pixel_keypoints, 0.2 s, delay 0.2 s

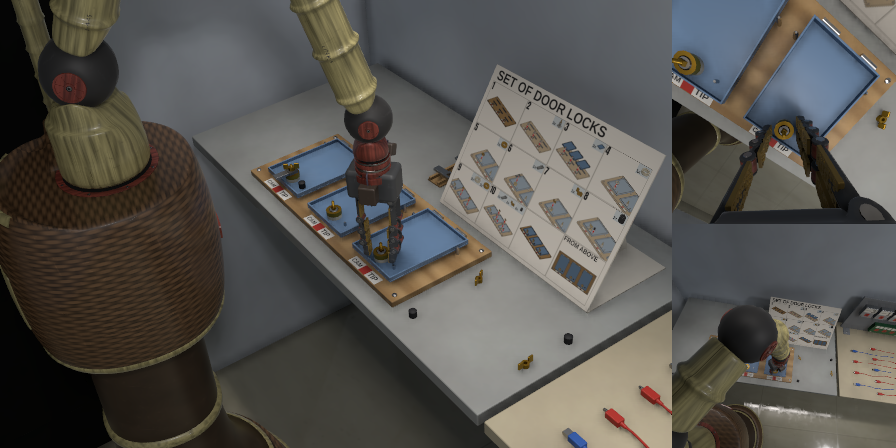R 84 40 1727, 10 79 61, 94 12 -32, 39. Base. Camera 1959, -10 -79 -61

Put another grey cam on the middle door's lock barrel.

R538446497530522496556527497 B500500500
